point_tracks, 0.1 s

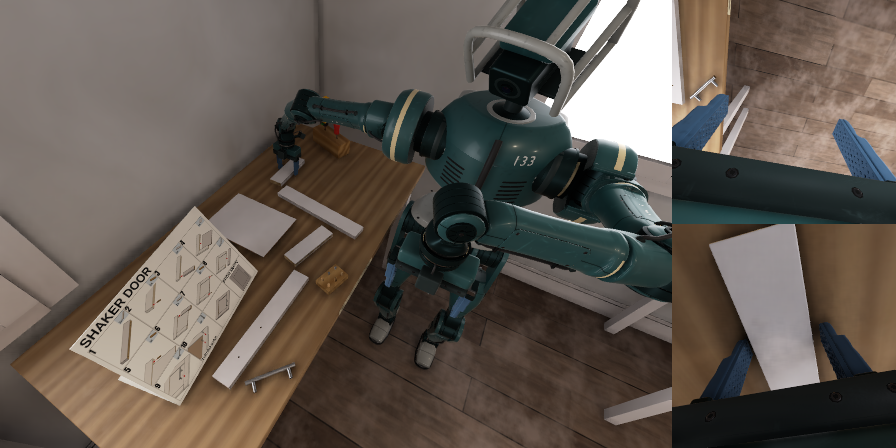R -210 -240 1396, -6 70 71, 88 38 -30, 71. L 152 123 562, -2 66 75, 88 38 -30, 110. Base. Camera 1719, 2 -66 -75
0: (285.9, 144.1, 1.311)
1: (278.5, 164.6, 1.410)
2: (295.9, 171.6, 1.383)
10: (439.3, 253.1, 0.471)
11: (457.7, 309.9, 0.542)
12: (386.9, 277.2, 0.581)
base: (0.000, 0.000, 0.000)

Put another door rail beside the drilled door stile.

0: (285.9, 144.1, 1.311)
1: (282.2, 166.1, 1.404)
2: (292.0, 170.0, 1.389)
10: (439.3, 253.1, 0.471)
11: (457.6, 309.9, 0.542)
12: (386.9, 277.1, 0.582)
